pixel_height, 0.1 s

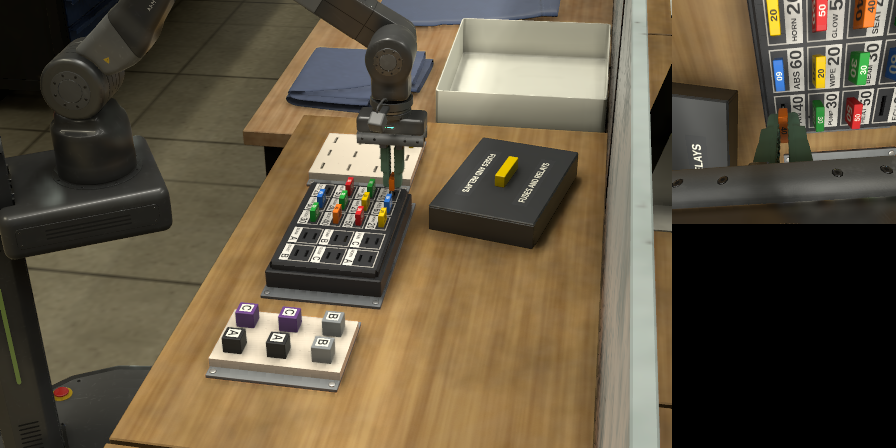R 62 880 1679, 0 100 0, -98 0 22, 8. Base. Camera 963, -2 50 87, 100 4 0

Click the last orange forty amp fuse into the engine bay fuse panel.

R392181076500500500492
